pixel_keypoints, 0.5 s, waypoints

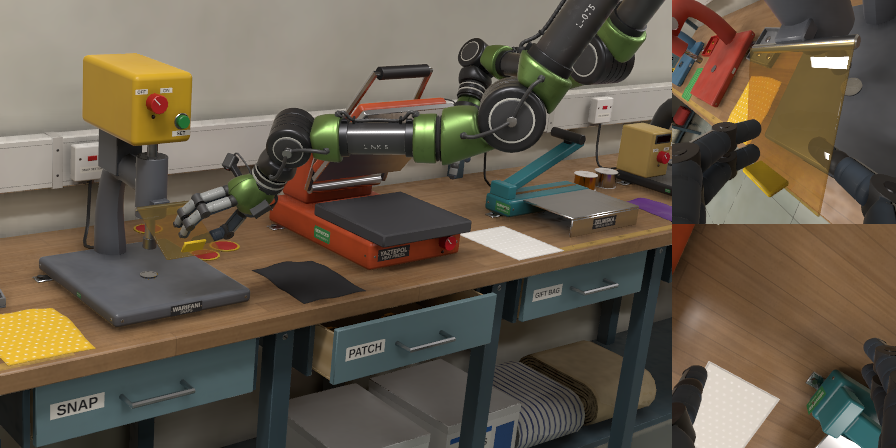R 272 -134 2491, -13 93 35, 24 -31 92, 126, tips 0 -75 146, 12 74 147, -12 74 147. L -235 14 1835, -84 54 4, 30 40 86, 39, tips 0 29 145, 12 -27 146, -12 -27 146. Camera 733, 8 -95 -30

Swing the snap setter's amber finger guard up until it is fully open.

R629331500615422500625396500 L423414491369489486352456496t500499500i500500500m500500500
